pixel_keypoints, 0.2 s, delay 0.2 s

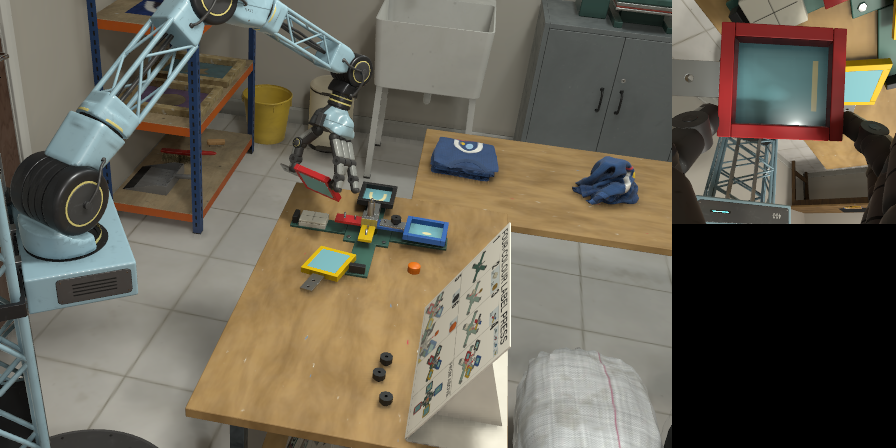R -52 -130 2023, -33 93 16, 79 36 -49, 103, tips 0 -67 176, 30 108 170, 0 59 178, -30 94 177. Base. Camera 1117, 7 -85 -52

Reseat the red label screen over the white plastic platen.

R483351501458417491499424520t500538497i500501500m500445487r500501500 B500500500
